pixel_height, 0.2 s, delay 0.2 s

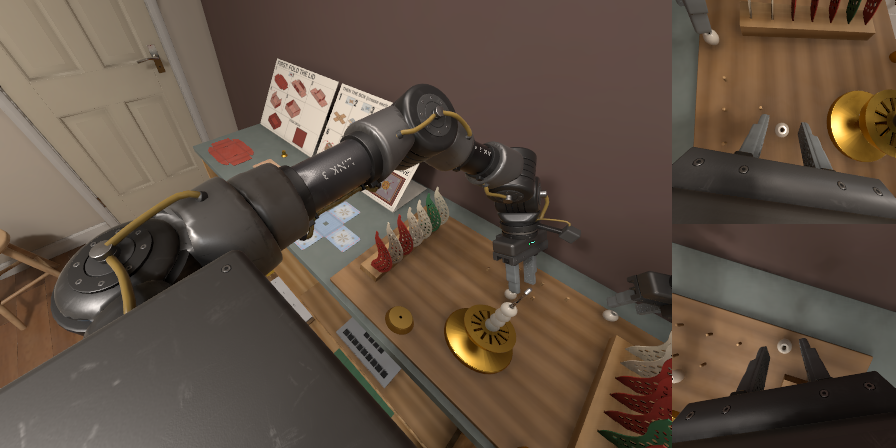R 630 521 255, 8 97 24, 95 0 -32, 42. L 426 519 309, 24 84 -49, -90 0 -44, 42. Base. Camera 593, 0 72 69, 100 0 0

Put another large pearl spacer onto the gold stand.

R626306067 L521282075500500500500
